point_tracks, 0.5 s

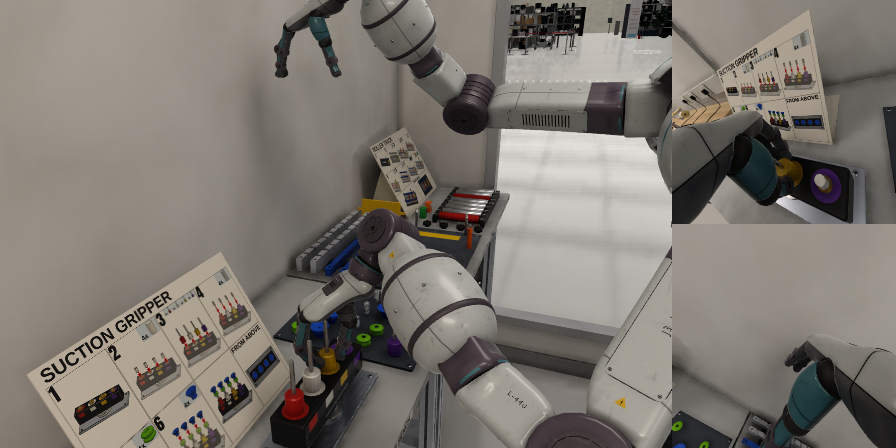R -66 -358 1176, 4 93 36, -91 -12 40, 119, tips 21 -14 152, 30 130 154, 6 130 155. L -15 239 939, 5 93 35, 95 -15 26, 21, tips 20 -37 152, 34 -80 154, 9 -78 153. Base. Camera 670, -4 -93 -36
0: (303.4, 12.9, 1.133)
1: (333.7, 68.7, 1.148)
2: (280.6, 68.8, 1.204)
3: (0.021, -0.014, 0.152)
4: (0.030, 0.130, 0.154)
5: (0.006, 0.130, 0.155)
10: (323.4, 294.8, 0.897)
11: (337.7, 349.7, 0.945)
12: (316.3, 354.5, 0.934)
13: (0.020, -0.037, 0.152)
14: (0.034, -0.080, 0.154)
15: (0.009, -0.078, 0.153)
base: (0.000, 0.000, 0.000)

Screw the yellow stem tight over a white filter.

0: (303.1, 13.1, 1.132)
1: (333.4, 68.9, 1.148)
2: (280.4, 69.0, 1.204)
10: (322.7, 295.5, 0.896)
11: (331.4, 354.3, 0.933)
12: (321.1, 350.9, 0.944)
13: (0.024, -0.064, 0.144)
14: (0.032, -0.069, 0.150)
15: (0.008, -0.068, 0.150)
